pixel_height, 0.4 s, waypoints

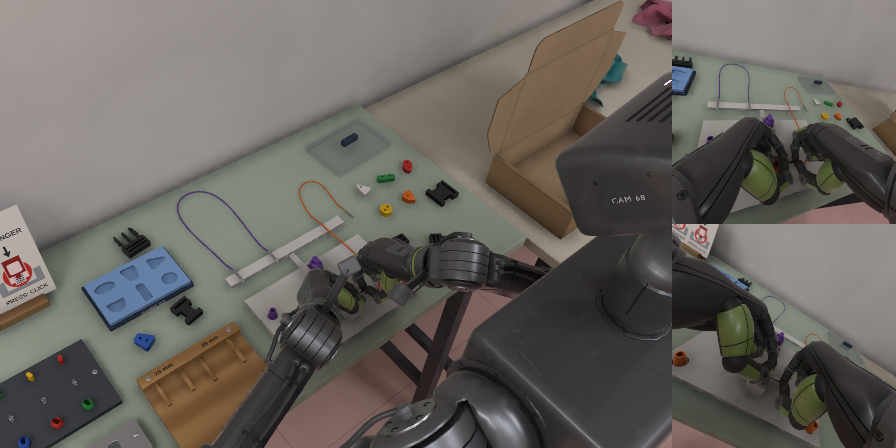R 113 870 647, -22 98 3, -63 -16 76, 0, tips 17 39 106, 19 52 108, 7 45 63, -10 43 57, -22 42 52. L 94 844 624, 67 60 42, 63 -16 -76, 0, tips 17 -39 106, 19 -51 107, 6 -44 68, -10 -41 61, -21 -40 55. Base. Camera 901, 6 74 67, 100 -8 0

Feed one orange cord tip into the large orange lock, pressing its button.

R363289032500499500501t504521486i505480483m500500500r500500500l501499501 L353292053500499500500t500499499i501502500m500500500r500500500l500500500 B500500500
